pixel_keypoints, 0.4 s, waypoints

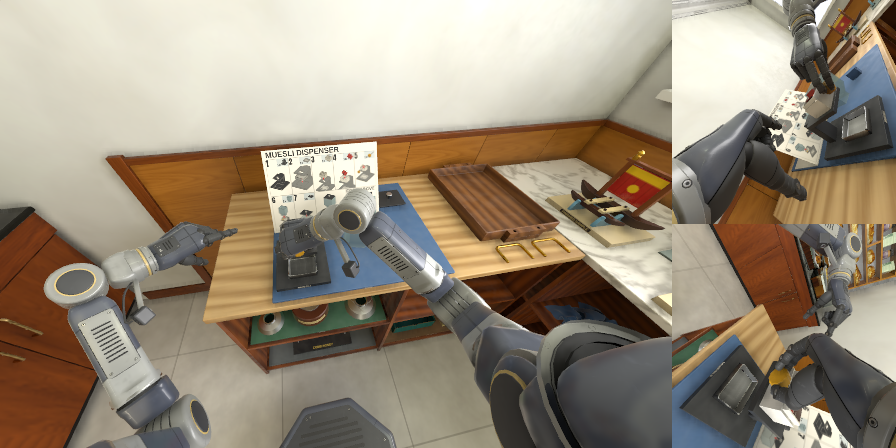R -100 70 586, -15 28 95, -96 19 -21, 24, tips 16 25 124, 23 62 125, 6 67 125, -10 43 56, -22 42 51. L -297 57 565, 22 10 97, -70 71 8, 69, tips 15 10 124, 15 -103 125, 6 -44 74, -10 -40 66, -21 -39 59. Base. Camera 654, 0 -70 -71

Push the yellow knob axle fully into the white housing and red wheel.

R460523502470535503451540500t500498500i500502500m500503500r500499500l501499501 L339532500372548499393516501t500500501i500500500m500500500r500500500l500500500 B500500500
